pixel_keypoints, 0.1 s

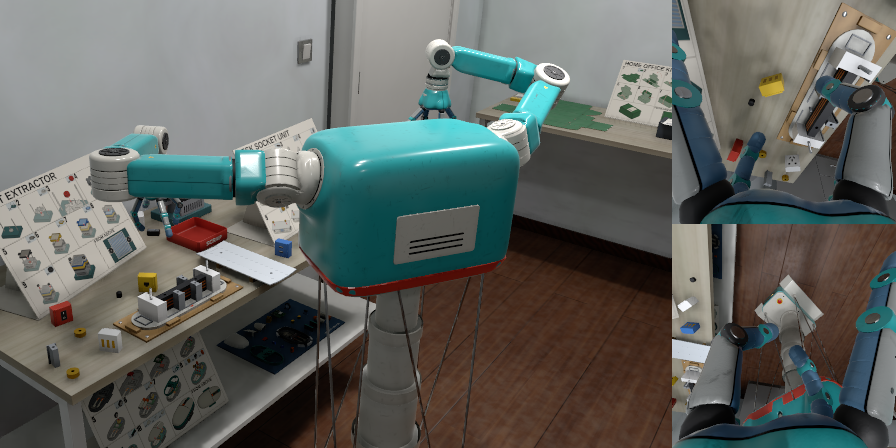R 257 -240 1890, -4 91 41, 41 39 -82, 19, tips 0 -16 123, 93 0 111, 0 16 123, -96 0 108. L -440 -1 1730, -4 91 41, 86 -18 47, 69, tips 0 46 124, 96 0 109, 0 -37 124, -96 0 108. Base. Camera 912, 4 -91 -41

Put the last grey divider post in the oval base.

R598300500589361502599370498t500500500i503500497m500500500r500500500 L294445480314509480283518482t500491500i500500500m500506500r500500500 B500500500
